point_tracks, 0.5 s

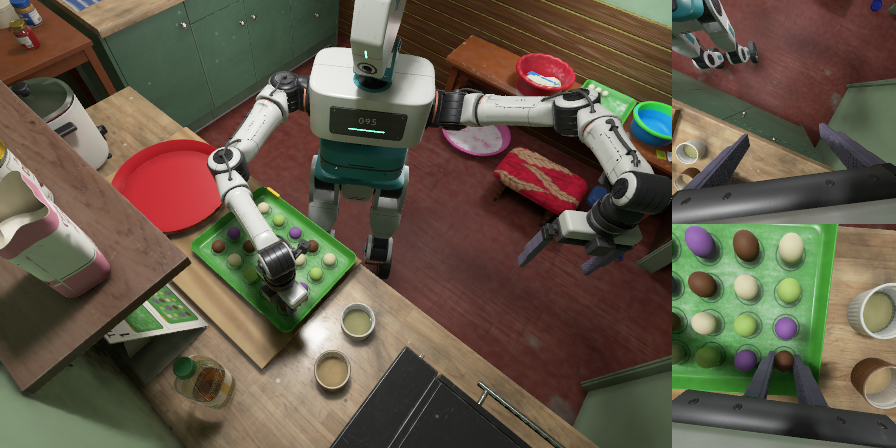R -129 209 971, -4 53 85, 71 62 -35, 33. L 478 87 815, -4 53 85, 99 12 -4, 128. Base. Camera 989, 4 -53 -85
0: (281.4, 285.8, 0.869)
1: (278.5, 296.6, 0.980)
2: (292.0, 310.7, 0.962)
10: (587.8, 235.3, 0.713)
11: (588.9, 267.5, 0.812)
12: (520.0, 258.8, 0.817)
base: (0.000, 0.000, 0.000)

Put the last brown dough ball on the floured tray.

0: (280.2, 281.0, 0.847)
1: (276.1, 291.4, 0.960)
2: (292.5, 308.4, 0.938)
10: (587.8, 235.4, 0.713)
11: (588.9, 267.6, 0.812)
12: (520.1, 258.9, 0.817)
